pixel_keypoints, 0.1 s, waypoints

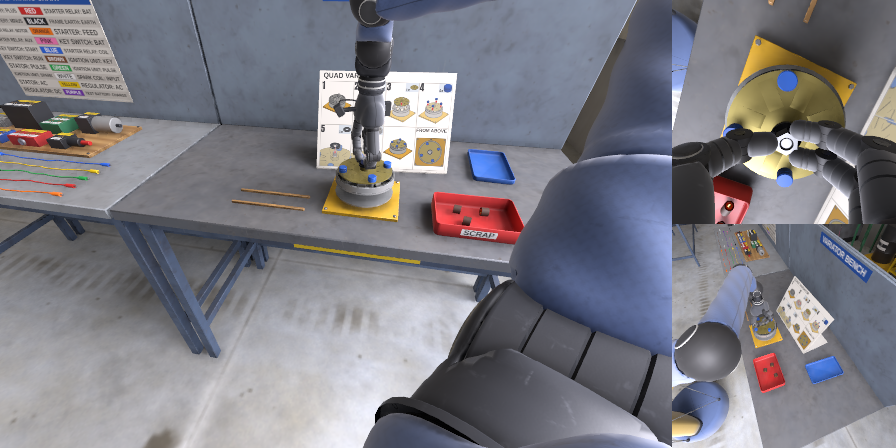R 78 -161 782, 0 77 64, -16 -63 76, 11, tips 0 -18 158, 15 15 161, -15 16 160. Base. Head -43 39. Camera 483, 0 -78 -63

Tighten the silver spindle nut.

R532339500532412496525402503t500494500i500506500m500506500 B500500500 E503500
